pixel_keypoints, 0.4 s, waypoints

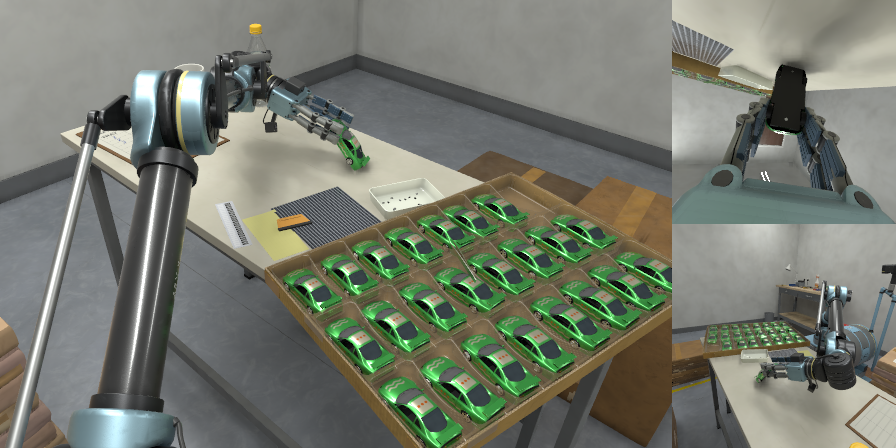R 4 -220 1267, 86 50 -10, 39 -52 76, 49. Camera 643, 1 -82 -58

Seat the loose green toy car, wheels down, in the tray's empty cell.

R443325517483372521493356516
